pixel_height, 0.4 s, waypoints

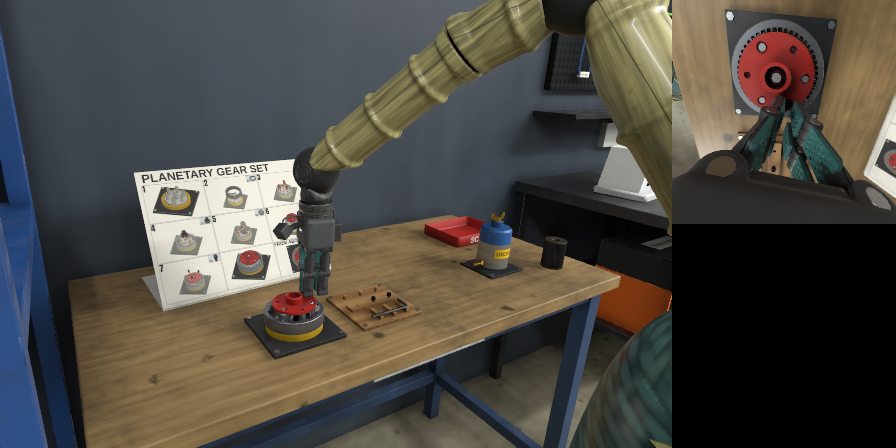R -33 393 820, -1 100 0, -32 0 95, 11. Base. Camera 473, 1 31 95, 100 -3 0

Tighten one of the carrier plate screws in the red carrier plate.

R308281080500416499513 B500500501
